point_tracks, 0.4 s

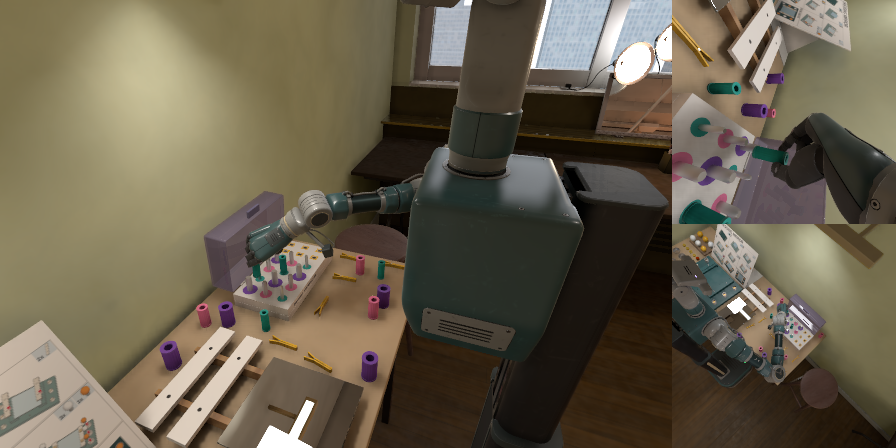R -211 97 936, -53 41 74, -64 38 -67, 8, tips 16 29 124, 16 60 125, 7 45 63, -10 43 56, -22 42 51. Base. Camera 687, -1 -87 -49
0: (272.5, 243.0, 0.847)
1: (258.5, 257.5, 0.946)
2: (250.1, 262.3, 0.927)
3: (0.016, 0.029, 0.124)
4: (0.016, 0.060, 0.125)
5: (0.007, 0.045, 0.063)
6: (-0.010, 0.043, 0.056)
7: (-0.022, 0.042, 0.051)
base: (0.000, 0.000, 0.000)

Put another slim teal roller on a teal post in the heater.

0: (273.3, 232.0, 0.889)
1: (258.8, 247.5, 0.985)
2: (253.0, 250.7, 0.972)
3: (0.016, 0.041, 0.122)
4: (0.018, 0.050, 0.122)
5: (0.006, 0.044, 0.064)
6: (-0.010, 0.043, 0.055)
7: (-0.021, 0.041, 0.052)
